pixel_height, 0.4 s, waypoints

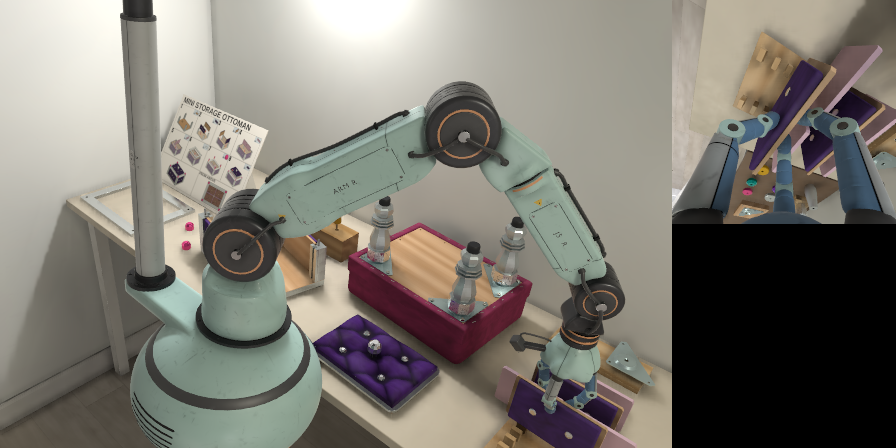R 442 768 713, 1 100 0, 69 0 72, 22, tips 0 -14 147, 18 12 146, -19 11 147. Base. Camera 903, 3 51 86, 100 -6 0

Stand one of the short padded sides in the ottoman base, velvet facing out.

R563351247500503501485t500517492i495488496m505487496 B500500500
